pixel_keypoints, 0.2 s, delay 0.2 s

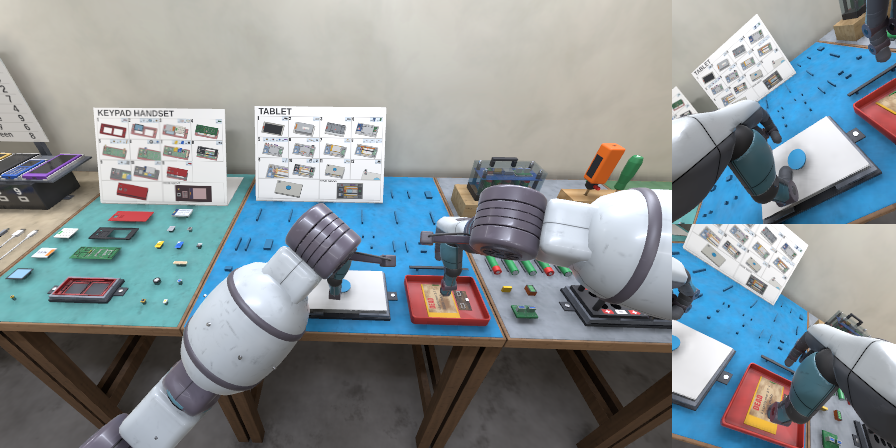R 223 95 640, 1 77 64, 12 -63 76, 49, tips 21 11 153, 22 105 154, 9 54 93. L 0 116 671, -3 75 66, -3 66 -75, 28, tips 24 -25 134, 24 -92 136, 8 -54 92. Base. Camera 556, 0 -80 -60

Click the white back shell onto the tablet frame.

R619501500608587496603548503t500500500i500500500m500500500 L458501473460583463464547487t499514519i497488519m500500500 B500500500
